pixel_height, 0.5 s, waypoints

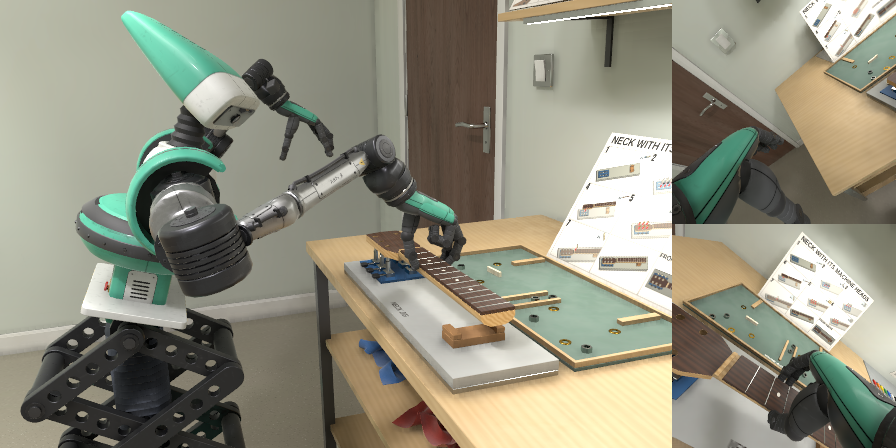R 148 332 1025, 2 100 3, 97 -3 26, 40, tips 16 19 124, 24 74 126, 7 74 125, -10 42 56, -22 41 51. L -82 208 1537, 0 100 0, -97 0 -26, 96, tips 15 12 123, 21 -106 124, 4 -106 125, -13 -107 122, -28 -104 102. Base. Camera 432, -1 25 97, 100 5 0

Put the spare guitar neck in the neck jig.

R430265090501501500485t502524494i499487497m499489496r500500500l501499501 L305153224 B500500500
